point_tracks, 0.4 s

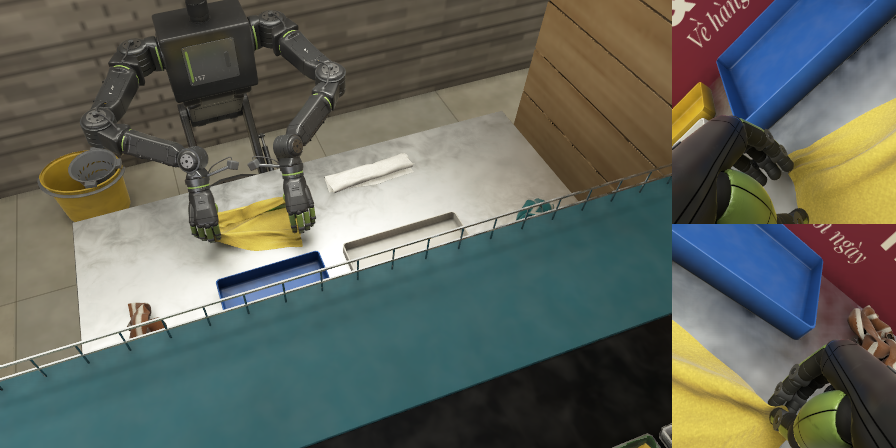R -339 29 1611, 2 65 76, 22 73 -64, 0, tips 15 45 122, 22 55 125, 5 54 124, -13 50 122, -28 52 109. L -117 -5 1646, 3 64 76, -22 -74 63, 36, tips 15 -22 124, 21 -73 125, 4 -73 125, -13 -73 122, -28 -75 109. Base. Camera 2164, -2 -64 -77
0: (206.2, 204.3, 1.520)
1: (214.2, 230.7, 1.617)
2: (214.9, 236.0, 1.604)
3: (0.015, 0.045, 0.122)
4: (0.022, 0.055, 0.125)
5: (0.005, 0.054, 0.124)
6: (-0.013, 0.050, 0.122)
7: (-0.028, 0.052, 0.109)
10: (290.6, 192.6, 1.554)
11: (292.5, 214.1, 1.664)
12: (296.0, 228.5, 1.628)
13: (0.015, -0.022, 0.124)
14: (0.021, -0.073, 0.125)
15: (0.004, -0.073, 0.125)
16: (-0.013, -0.073, 0.122)
17: (-0.028, -0.075, 0.109)
base: (0.000, 0.000, 0.000)

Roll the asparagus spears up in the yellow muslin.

0: (206.3, 204.3, 1.520)
1: (214.3, 230.7, 1.617)
2: (214.9, 236.0, 1.604)
3: (0.018, 0.065, 0.112)
4: (0.020, 0.041, 0.119)
5: (0.004, 0.049, 0.122)
10: (290.9, 194.8, 1.562)
11: (292.3, 214.2, 1.676)
12: (296.7, 232.4, 1.631)
13: (0.015, -0.014, 0.124)
14: (0.021, -0.080, 0.126)
15: (0.004, -0.080, 0.125)
16: (-0.013, -0.081, 0.122)
17: (-0.028, -0.083, 0.109)
